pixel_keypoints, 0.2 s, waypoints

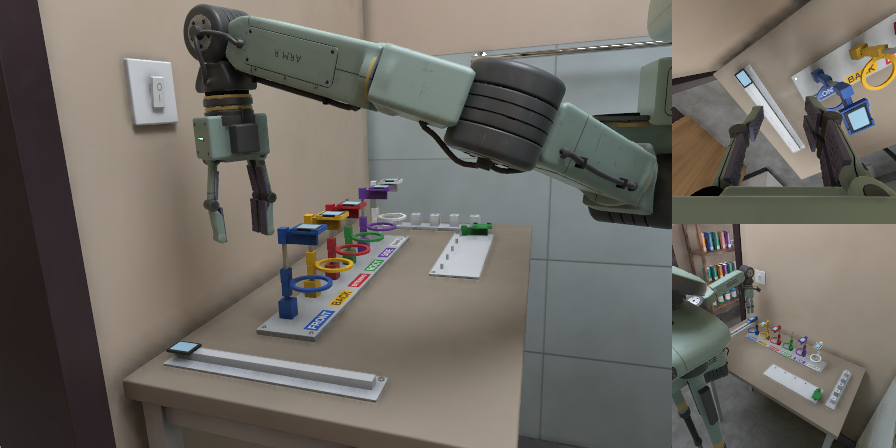R -130 1 683, 6 97 22, 80 -18 57, 52. Base. Camera 324, -5 -97 -22

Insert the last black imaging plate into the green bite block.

R376403481358542497411531469 B500500500
